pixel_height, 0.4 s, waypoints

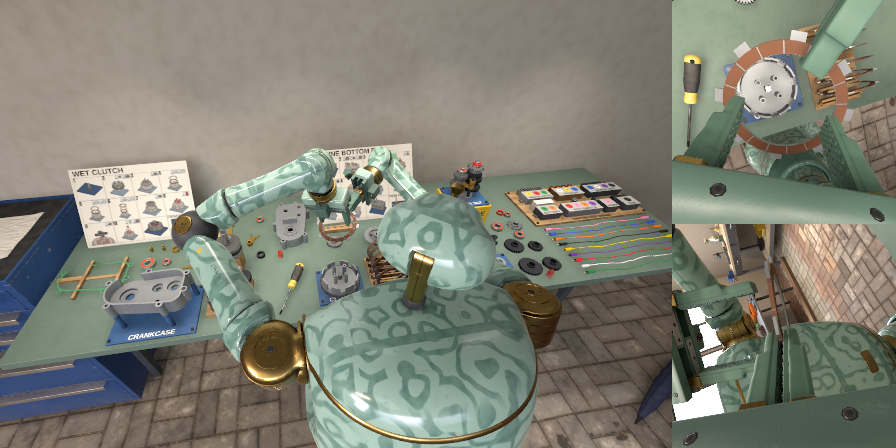R 27 561 682, -55 35 -76, 20 94 29, 2. L -7 548 636, 20 94 29, 94 -11 -31, 63. Base. Camera 865, 0 67 75, 100 1 0

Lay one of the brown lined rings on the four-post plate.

R346211305500500500498 L336222296499493498500
